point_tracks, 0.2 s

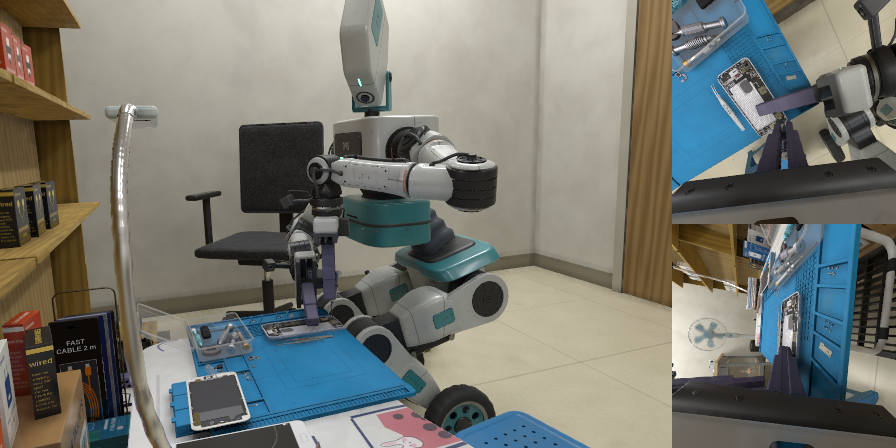R -49 197 1041, 15 48 -86, -2 88 48, 0. L -13 144 1068, 3 99 16, 5 -16 99, 9. Camera 373, -3 -99 -16
0: (305.7, 284.1, 1.144)
1: (311.4, 314.2, 1.036)
2: (311.4, 321.7, 1.046)
10: (326.8, 235.5, 1.049)
11: (329.2, 289.0, 1.082)
12: (328.3, 293.0, 1.053)

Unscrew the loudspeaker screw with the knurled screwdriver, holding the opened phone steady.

0: (305.7, 284.6, 1.145)
1: (311.4, 315.0, 1.036)
2: (311.5, 322.6, 1.046)
10: (326.9, 236.9, 1.049)
11: (327.9, 291.0, 1.078)
12: (329.7, 293.7, 1.058)
